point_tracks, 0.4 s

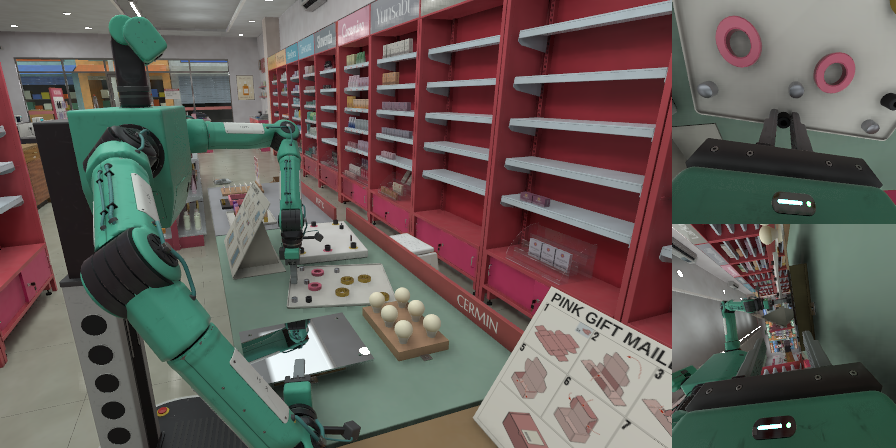R -71 315 824, -6 -21 98, 6 98 21, 55. L -143 187 1387, 2 95 30, 6 30 -95, 19. Base. Camera 618, -2 -95 -30
0: (298.3, 417.7, 0.707)
1: (298.6, 361.0, 0.816)
2: (301.4, 393.9, 0.832)
10: (291.6, 244.9, 1.351)
11: (293.0, 280.1, 1.369)
12: (293.5, 275.3, 1.406)
base: (0.000, 0.000, 0.000)

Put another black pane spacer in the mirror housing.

0: (298.4, 417.5, 0.707)
1: (298.8, 360.9, 0.816)
2: (301.5, 393.8, 0.832)
10: (291.6, 235.9, 1.345)
11: (293.2, 271.1, 1.364)
12: (293.6, 267.3, 1.396)
